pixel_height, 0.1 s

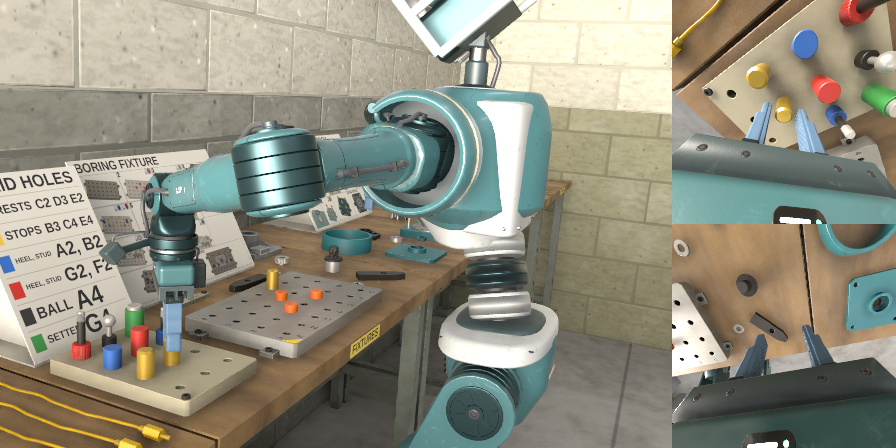R 107 265 1585, 0 100 0, 44 0 90, 50. L -215 369 929, 0 100 -1, -32 1 95, 34. Base. Camera 431, 1 20 98, 100 -6 0

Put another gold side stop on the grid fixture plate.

R373202166 L171342053501500500480
